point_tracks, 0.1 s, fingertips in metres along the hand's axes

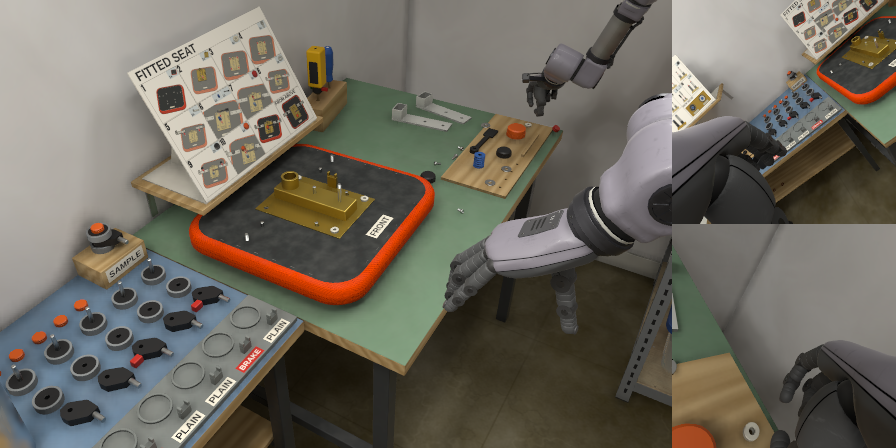R 552 -314 1736, 3 76 65, 6 -65 76, 15, tips 15 26 108, 23 67 110, 5 44 74, -11 40 66, -27 38 59. L 193 87 678, -1 83 56, 87 28 -40, 96, tips 15 12 123, 26 -105 124, 5 -106 125, -16 -106 122, -40 -102 103. Base. Camera 893, -3 -79 -62
0: (541.8, 69.9, 1.659)
1: (535.0, 112.9, 1.723)
2: (532.6, 106.6, 1.749)
3 thumb: (0.015, 0.026, 0.108)
4 index: (0.023, 0.067, 0.110)
5 middle: (0.005, 0.044, 0.074)
6 ring: (-0.011, 0.040, 0.066)
7 little: (-0.027, 0.038, 0.059)
10: (533.9, 210.5, 0.611)
11: (567.7, 322.1, 0.654)
12: (461.9, 286.6, 0.701)
13 thumb: (0.015, 0.012, 0.123)
14 index: (0.026, -0.105, 0.124)
15 middle: (0.005, -0.106, 0.125)
16 ring: (-0.016, -0.106, 0.122)
17 little: (-0.040, -0.102, 0.103)
base: (0.000, 0.000, 0.000)

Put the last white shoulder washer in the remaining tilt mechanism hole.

0: (539.0, 77.0, 1.671)
1: (532.3, 119.4, 1.735)
2: (530.0, 113.1, 1.761)
3 thumb: (0.016, 0.026, 0.108)
